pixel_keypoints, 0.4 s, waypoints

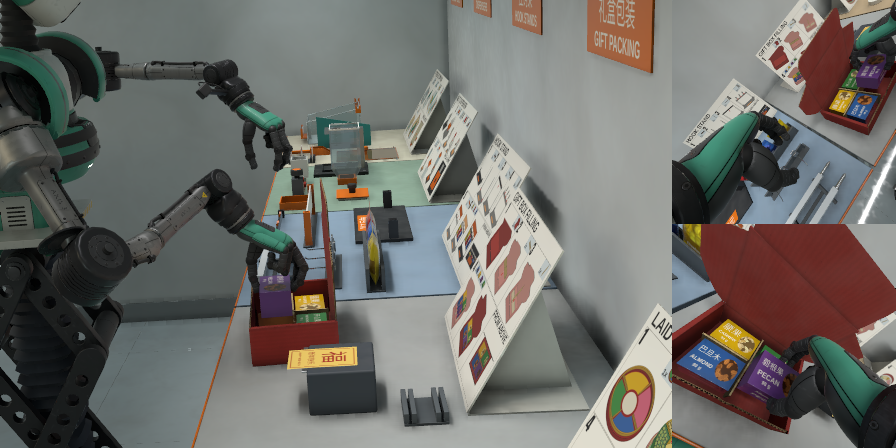R -110 113 1757, 6 96 26, 100 -8 5, 53, tips 15 9 124, 24 77 125, 6 77 125, -10 43 56, -22 42 51. L -152 -131 2040, 6 96 26, -90 -6 43, 45, tips 15 -17 125, 24 -77 126, 7 -77 126, -10 -41 66, -21 -39 59. Base. Camera 697, -6 -96 -26

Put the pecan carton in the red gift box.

R435521501424615501455611500t501513499i499494500m500494499r500500500l501500500 L425327500418408499441409500t500500500r500500500l500500500 B500500500
